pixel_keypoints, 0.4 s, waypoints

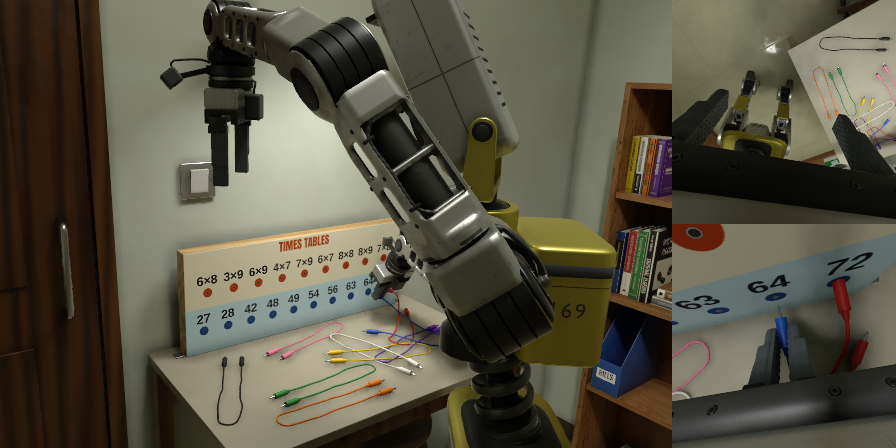R 120 200 1653, -34 69 64, 82 -12 56, 10. L -155 -79 871, -3 97 25, 9 -25 97, 110. Base. Camera 668, 3 -97 -25

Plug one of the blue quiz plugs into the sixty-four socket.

R554561508535602510540600506 L395298500 B500500500
